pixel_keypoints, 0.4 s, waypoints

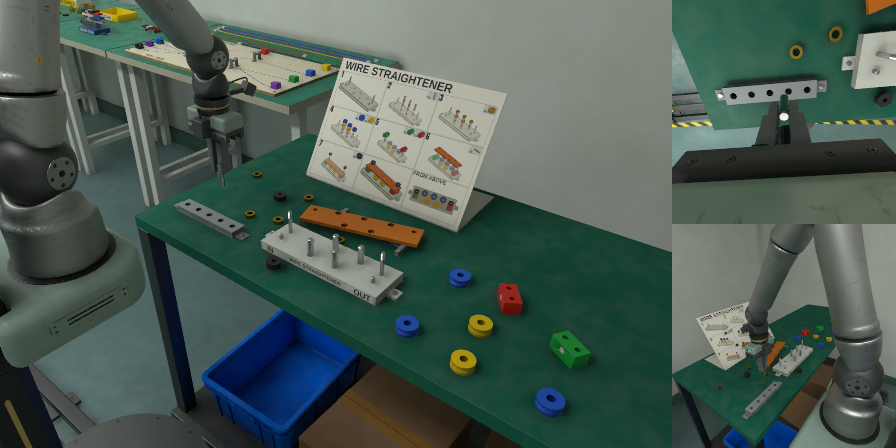R -237 -118 1094, -1 84 54, 79 34 -51, 11. Base. Camera 627, 1 -84 -54

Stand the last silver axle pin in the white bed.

R450351438448437439456441443 B500500500
